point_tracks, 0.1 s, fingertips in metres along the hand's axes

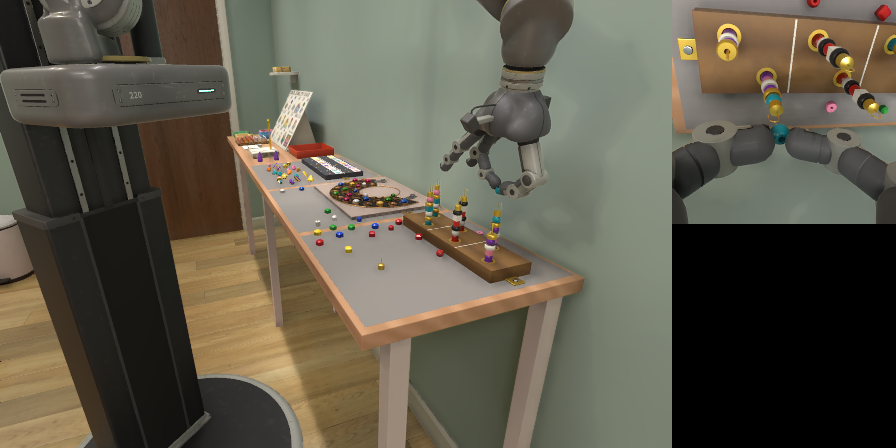R 289 -63 678, 5 83 56, -38 -50 78, 6, tips 0 -19 158, 30 114 165, 0 11 160, -30 111 167. Base. Camera 1138, -3 -93 -36
0: (511.6, 121.4, 0.611)
1: (503.1, 190.6, 0.667)
2: (492.5, 184.2, 0.688)
3 thumb: (0.000, -0.019, 0.158)
4 index: (0.030, 0.114, 0.165)
5 middle: (0.000, 0.011, 0.160)
6 ring: (-0.030, 0.111, 0.167)
base: (0.000, 0.000, 0.000)

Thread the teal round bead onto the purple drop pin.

0: (510.1, 126.8, 0.580)
1: (500.8, 198.6, 0.637)
2: (491.4, 193.0, 0.655)
3 thumb: (0.000, -0.017, 0.157)
4 index: (0.030, 0.111, 0.168)
5 middle: (0.000, 0.009, 0.159)
base: (0.000, 0.000, 0.001)
